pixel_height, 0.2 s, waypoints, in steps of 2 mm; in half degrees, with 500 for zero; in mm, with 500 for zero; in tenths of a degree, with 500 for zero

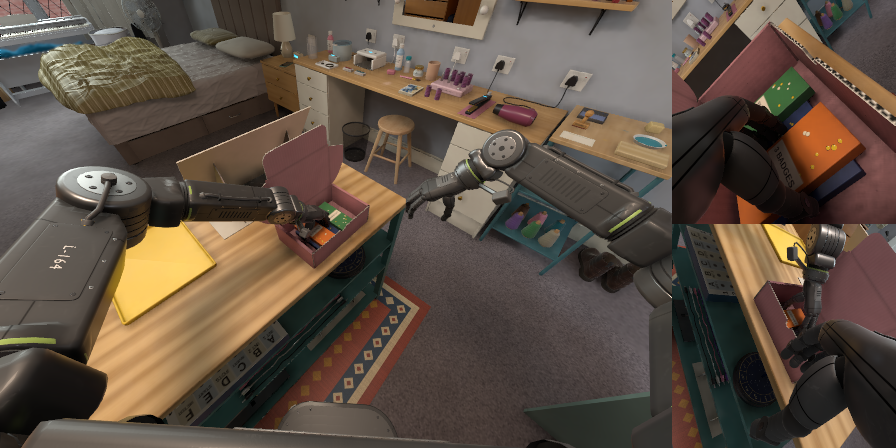R 215 431 398, 0 100 0, -99 0 15, 64, tips 13 1 104, 18 78 105, 4 78 105, -10 79 102, -23 79 90. L -63 574 467, 0 100 1, -67 1 -74, 68, tips 13 0 104, 18 -80 105, 4 -82 105, -10 -78 102, -23 -78 91. Base. Camera 1403, -1 76 65, 100 1 0

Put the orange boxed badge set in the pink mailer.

R427215486500500500501t500500500i500500500m500500500r500500500l500500500 L316228421500500500499t500500500i500500500m500499500r500500500l500498499 B500500500
